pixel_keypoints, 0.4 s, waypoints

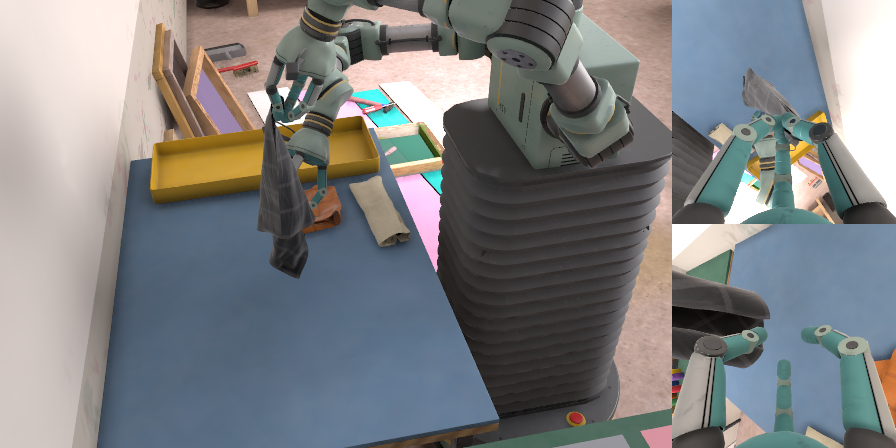R -92 -44 1356, -34 94 -7, 21 15 97, 45, tips 0 -30 146, 27 15 147, -26 15 147. L -86 -181 1106, -39 72 58, -89 -13 -44, 0, tips 0 4 148, 2 -6 147, -9 -8 148. Base. Camera 961, -5 -78 -62

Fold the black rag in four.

R482360523455435521468448522t500499500i500500500m500500500 L473236500436329497457335504t500481489i482515485m522515485 B500500500
